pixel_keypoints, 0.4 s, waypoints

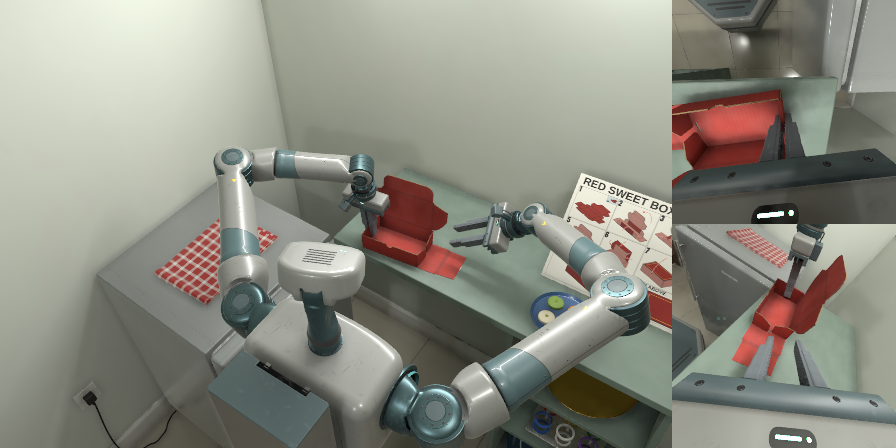R 338 33 1672, -63 16 76, 31 -84 44, 39. L 107 18 1810, 16 63 76, -85 -31 43, 5. Base. Camera 1316, -9 -71 -70

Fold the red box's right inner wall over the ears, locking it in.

R663525485627552490627517484 L530469500532507499537509501
